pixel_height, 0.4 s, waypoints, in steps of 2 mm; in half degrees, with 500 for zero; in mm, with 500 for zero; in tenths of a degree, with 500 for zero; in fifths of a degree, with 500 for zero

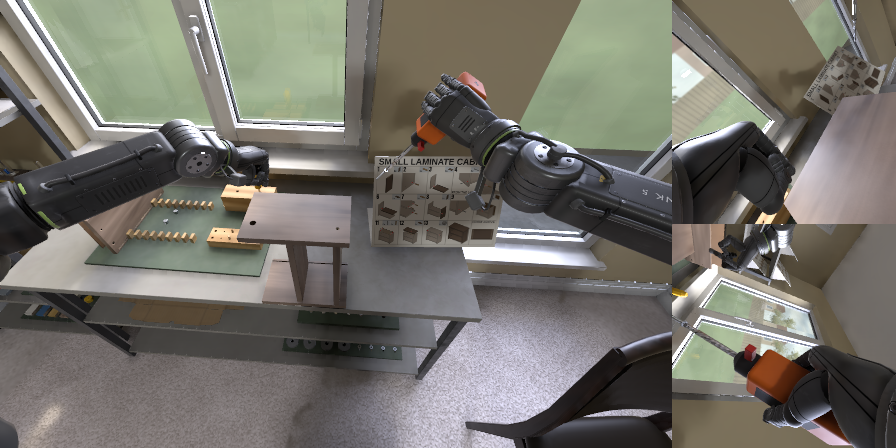R 178 222 468, 11 23 97, -86 -47 21, 28, tips 13 16 106, 20 66 109, 4 48 100, -10 47 98, -27 70 93. L -160 402 499, 10 98 17, -48 20 -85, 0, tips 18 -37 68, 15 -39 104, 5 -37 62, -8 -34 56, -19 -32 51. Base. Head 4 47. Camera 1510, 0 73 68, 100 0 0

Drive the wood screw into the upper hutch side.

R343132629482481447485t497525496i499484499m499487492r501489494l499500499 L263182554500500500500t500500500i500499501m500500500r500500501l501500501 B500500500
